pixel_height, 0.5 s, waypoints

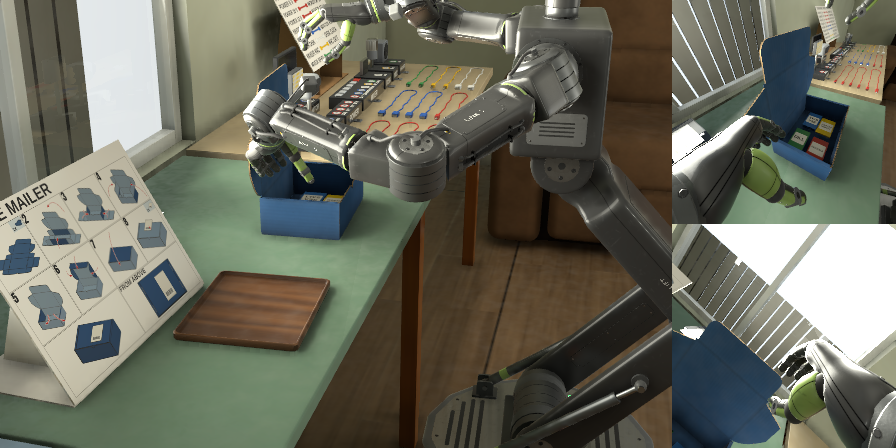R -44 385 1953, -52 85 4, -85 -52 -2, 40, tips 15 19 124, 21 74 125, 4 74 125, -12 75 122, -28 77 109. L -87 559 1679, 44 84 33, 59 1 -81, 86, tips 15 4 124, 21 -97 126, 4 -97 125, -13 -97 122, -27 -94 107. Base. Camera 727, 0 37 93, 100 1 0

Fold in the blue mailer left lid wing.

R278052348508508506501t500500500i500500500m499500500r500500500l500500500 L286172171507487489499t500500500m500500500r500500500l499497499 B500500500
